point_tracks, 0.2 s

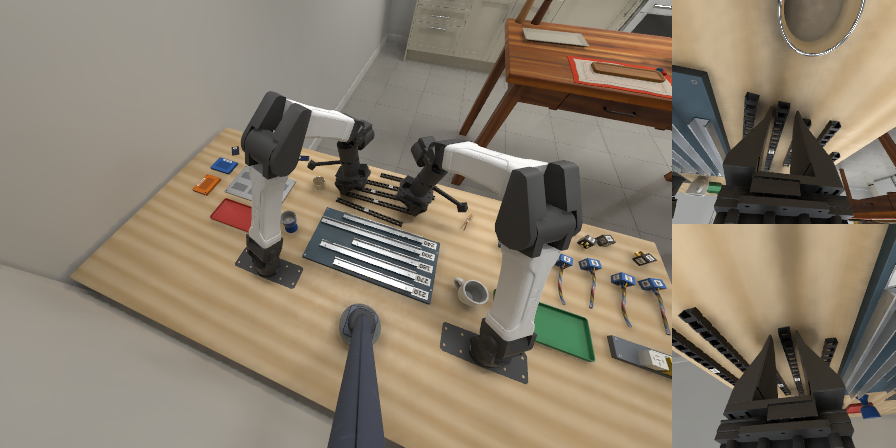R 268 -45 749, -20 45 87, -36 79 -49, 30. L 27 -124 797, 20 58 79, 36 -79 50, 30. Camera 631, 0 -53 -85
0: (436.4, 188.6, 0.645)
1: (416.5, 204.0, 0.762)
2: (413.8, 215.4, 0.737)
10: (336.3, 161.3, 0.703)
11: (345.0, 183.4, 0.810)
12: (340.3, 193.3, 0.785)

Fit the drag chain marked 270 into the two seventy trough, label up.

0: (436.1, 189.6, 0.648)
1: (416.1, 204.7, 0.764)
2: (413.4, 216.1, 0.739)
10: (336.3, 162.1, 0.704)
11: (345.2, 183.9, 0.811)
12: (340.4, 193.9, 0.787)
